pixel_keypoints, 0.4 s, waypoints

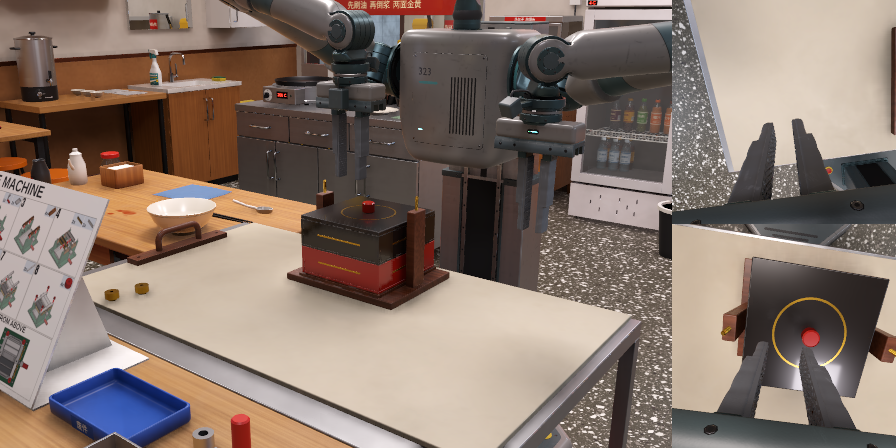R 28 -100 1361, 1 96 28, 77 17 -61, 35. L 317 -1 1156, 0 96 29, -77 -18 61, 19. Base. Camera 517, -1 -96 -29

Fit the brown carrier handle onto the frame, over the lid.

R444350551436436549457442550 L699388500 B500500500
